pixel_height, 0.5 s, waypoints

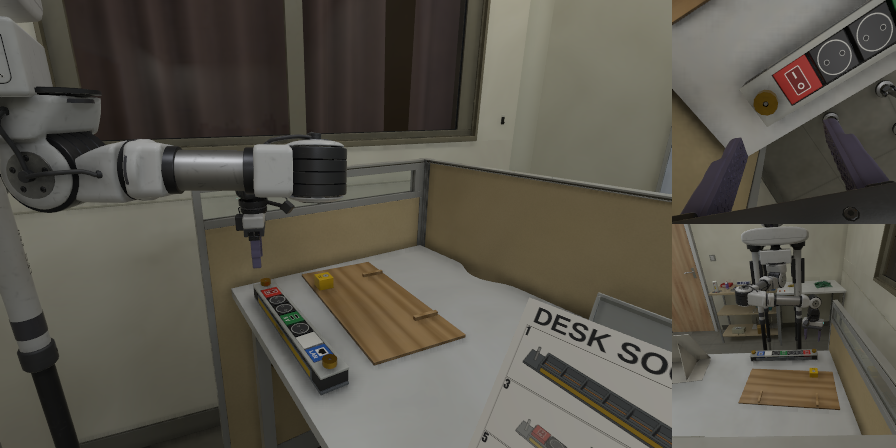R -202 352 863, 0 100 0, 15 0 -99, 66. Base. Camera 480, 0 29 96, 100 1 0

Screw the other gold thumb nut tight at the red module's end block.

R240249167500500500504 B500500500
